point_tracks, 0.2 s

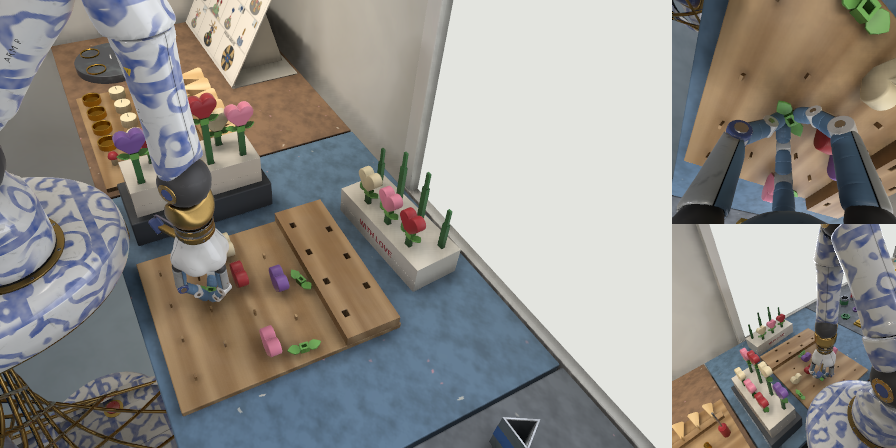R -217 116 934, -3 70 71, 88 -32 35, 8, tips 0 -7 147, 18 11 147, -7 3 147. Base. Camera 792, 4 -70 -71
0: (197.5, 243.5, 0.849)
1: (200.3, 293.9, 0.929)
2: (215.7, 288.0, 0.939)
3: (0.000, -0.007, 0.147)
4: (0.018, 0.011, 0.147)
5: (-0.007, 0.003, 0.147)
base: (0.000, 0.000, 0.000)

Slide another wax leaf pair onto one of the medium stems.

0: (198.4, 222.4, 0.829)
1: (203.2, 274.9, 0.911)
2: (215.0, 270.8, 0.918)
3: (0.000, -0.002, 0.145)
4: (0.011, 0.006, 0.144)
5: (-0.001, 0.000, 0.143)
